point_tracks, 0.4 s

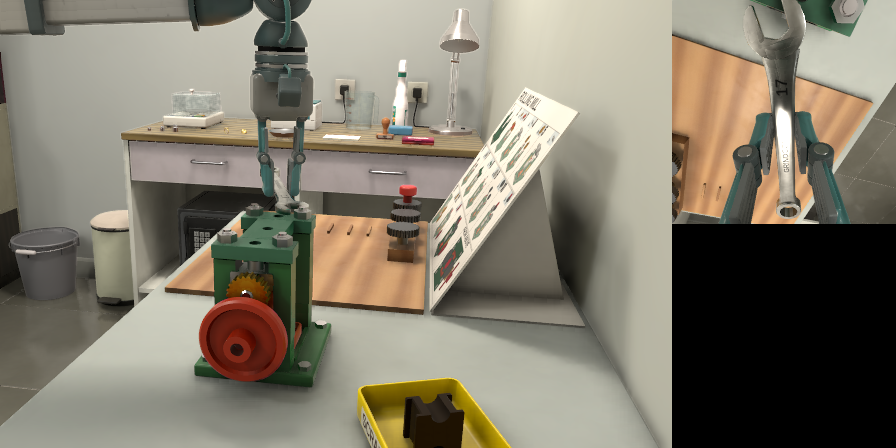R -70 -52 793, -3 96 28, -98 3 -22, 18. Base. Camera 336, 3 -96 -28
0: (280.3, 84.3, 0.760)
1: (294.6, 181.3, 0.797)
2: (264.7, 181.9, 0.789)
base: (0.000, 0.000, 0.000)

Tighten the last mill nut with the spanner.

0: (282.1, 84.5, 0.752)
1: (289.3, 182.6, 0.788)
2: (273.4, 182.9, 0.783)
